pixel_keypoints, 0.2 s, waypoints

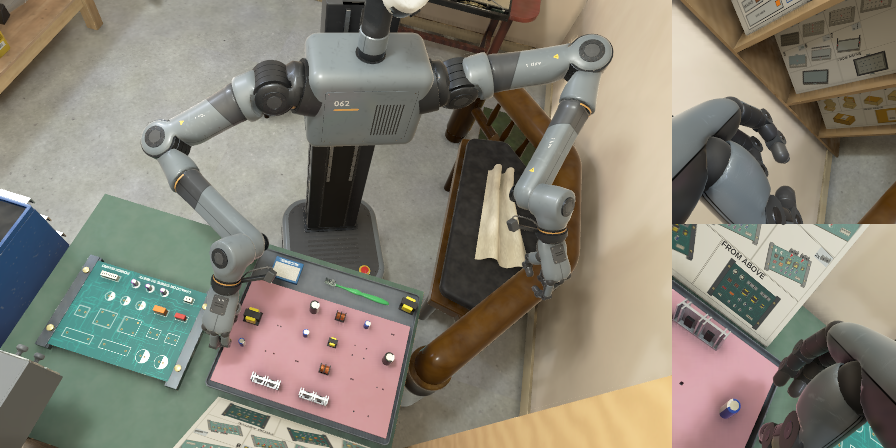R -251 247 1061, -9 49 87, -29 82 -49, 36, tips 17 21 123, 26 73 125, 6 73 125, -13 40 67. L 478 141 1096, -8 50 86, -36 -82 44, 11, tips 17 -28 107, 26 -65 109, 6 -44 75, -13 -40 66. Base. Camera 1164, 8 -49 -87

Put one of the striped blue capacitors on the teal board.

R394639515405645515394682512t500500500i500500500m500500500r500500499 L719554500690575502698595499t500500500i500500500m500500500r500500500 B500500500
